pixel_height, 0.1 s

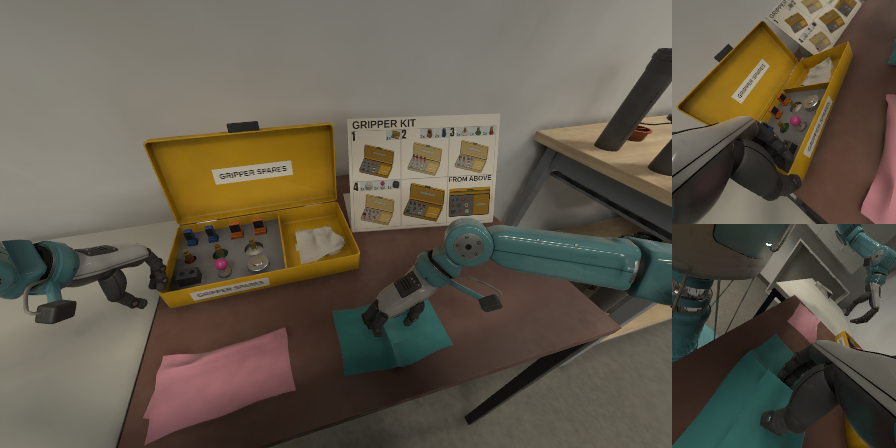R 111 485 249, 0 100 0, -97 0 -26, 48, tips 15 13 124, 21 76 125, 4 75 125. L -328 388 259, 1 100 0, -25 0 -97, 20, tips 15 -29 124, 21 -65 126, 4 -64 125. Base. Head -14 41. Camera 500, 0 66 75, 100 0 0

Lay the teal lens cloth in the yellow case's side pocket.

R391325011500500500491t500505500i500495500m500496500 L148292112500500500501t500501500i500500500m500500501 B500500500 E499500
